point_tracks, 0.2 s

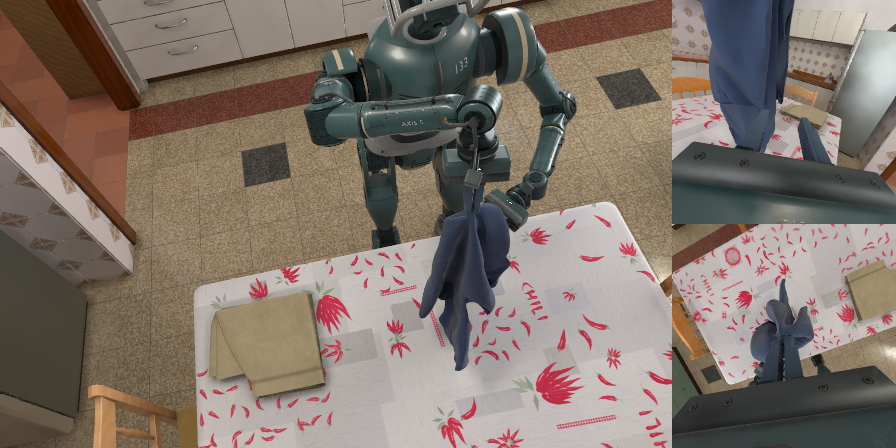R 255 -33 972, 12 72 68, -99 7 10, 4. L 364 19 1317, -77 58 -26, -62 -63 47, 42. Base. Camera 1404, -11 -51 -85
0: (475.3, 153.2, 0.890)
1: (477.6, 204.8, 0.970)
2: (464.5, 205.6, 0.973)
10: (510.7, 203.5, 1.348)
11: (469.2, 222.7, 1.331)
12: (487.6, 238.1, 1.302)
base: (0.000, 0.000, 0.000)

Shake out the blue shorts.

0: (475.2, 152.5, 0.889)
1: (476.4, 204.3, 0.970)
2: (465.6, 205.0, 0.972)
10: (497.5, 211.5, 1.341)
11: (456.1, 231.4, 1.324)
12: (474.5, 246.9, 1.295)
